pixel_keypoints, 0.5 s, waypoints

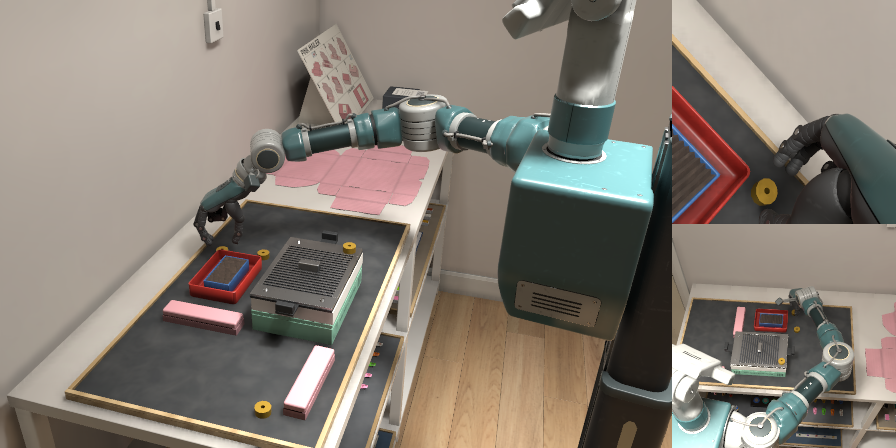R -244 30 1385, 0 88 47, -100 -1 2, 40, tips 15 19 124, 24 74 125, 6 74 125, -10 40 66, -21 39 59. Base. Camera 743, 2 -88 -48

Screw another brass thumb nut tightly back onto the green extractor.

R380452504401528504370526505t500500500i500500500r500500500l501500500 B500500500
